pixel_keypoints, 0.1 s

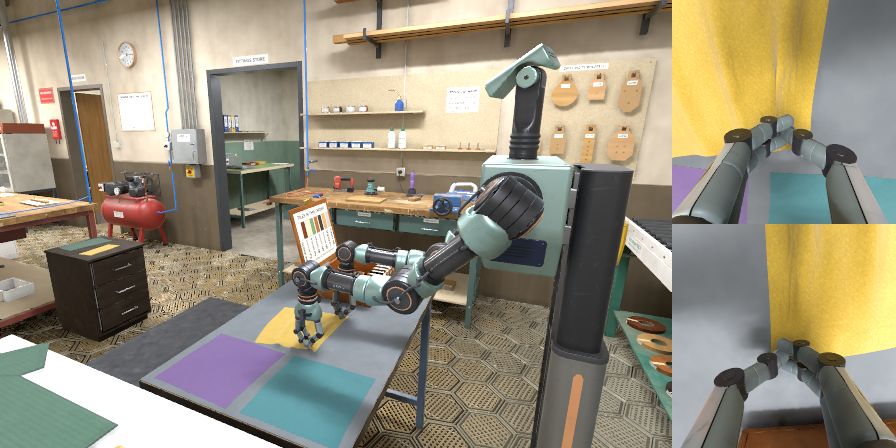R 25 328 1347, -6 98 17, -90 -13 41, 0, tips 0 -3 144, 12 0 146, -12 3 145. L -84 372 1172, 1 95 31, 90 13 -41, 0, tips 0 5 143, 12 2 145, -12 -3 145. Base. Camera 1458, 0 -97 -24

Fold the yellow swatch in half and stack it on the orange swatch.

R510589500510636500505635500t500508496i500491495m500493497 L471624500t500492496i500506497m500505497
